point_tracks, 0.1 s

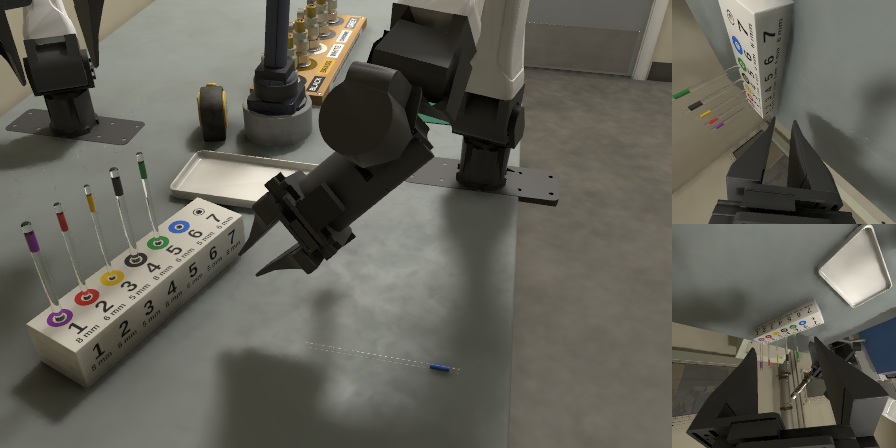R -300 -171 716, 32 93 16, 80 -35 48, 75. L -76 32 640, -76 61 21, 64 77 5, 23. Camera 491, 0 -79 -61
0: (12.9, -46.7, 0.697)
1: (11.1, 75.4, 0.694)
2: (99.6, 54.3, 0.739)
10: (351.6, 178.2, 0.614)
11: (270.5, 273.4, 0.641)
12: (242.1, 239.5, 0.639)

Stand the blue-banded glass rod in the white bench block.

0: (13.0, -46.9, 0.697)
1: (11.3, 75.3, 0.693)
2: (99.8, 54.2, 0.739)
10: (359.4, 179.4, 0.605)
11: (288.0, 280.8, 0.640)
12: (252.7, 250.5, 0.629)
